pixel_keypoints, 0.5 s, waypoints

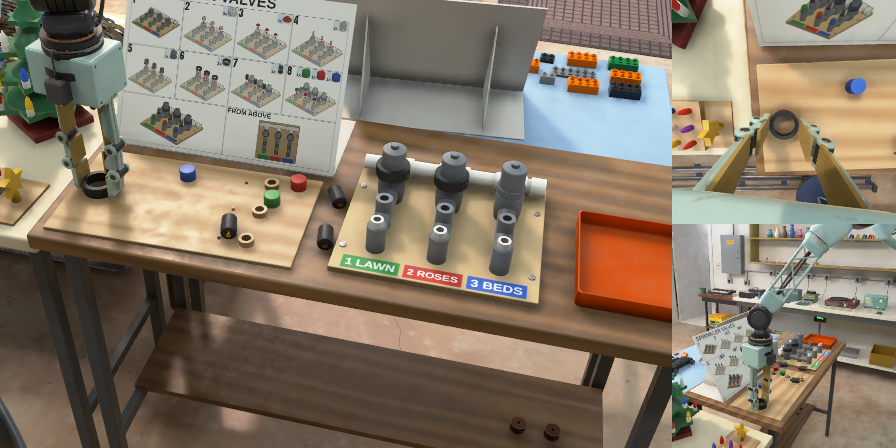R -395 -80 1386, -3 77 63, 93 26 -27, 53. Base. Camera 1662, 3 -77 -63

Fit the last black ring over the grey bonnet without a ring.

R271310483262399481300410487 B500500500
